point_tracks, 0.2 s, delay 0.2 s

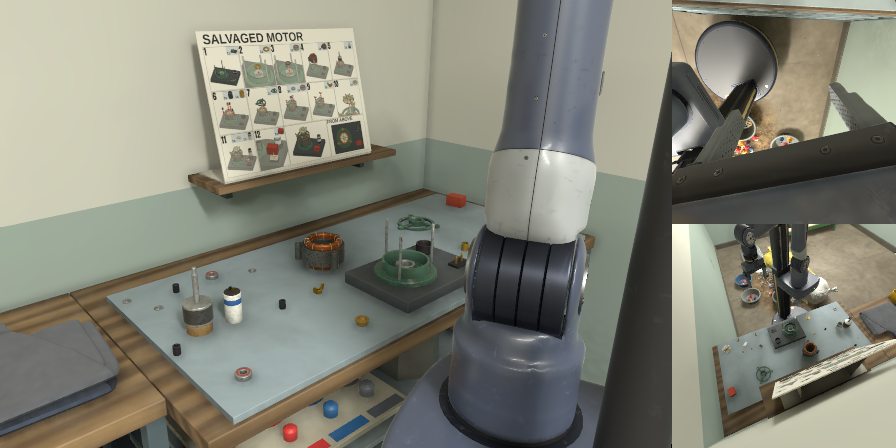R 368 -133 904, 0 94 35, 49 -31 82, 98. Base. Camera 514, 0 -94 -35
0: (572.4, 64.8, 0.862)
1: (555.6, 148.5, 0.855)
2: (567.2, 134.9, 0.952)
base: (0.000, 0.000, 0.000)

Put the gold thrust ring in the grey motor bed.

0: (520.1, 102.9, 0.869)
1: (503.5, 185.0, 0.868)
2: (518.4, 169.9, 0.953)
